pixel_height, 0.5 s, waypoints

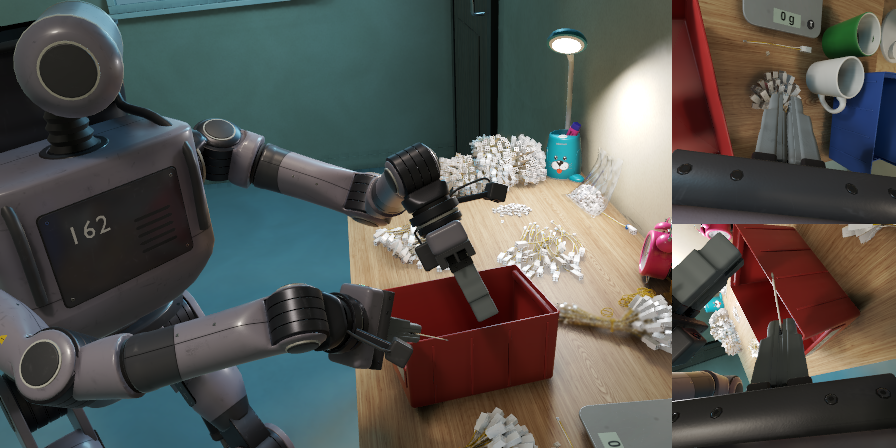R 42 509 694, 60 56 57, -27 81 -52, 1. L 147 497 714, 37 81 -45, -13 -43 -89, 5. Camera 685, -5 44 90, 99 10 0

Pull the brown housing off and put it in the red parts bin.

R406331175500500500499 L495282182528473470495
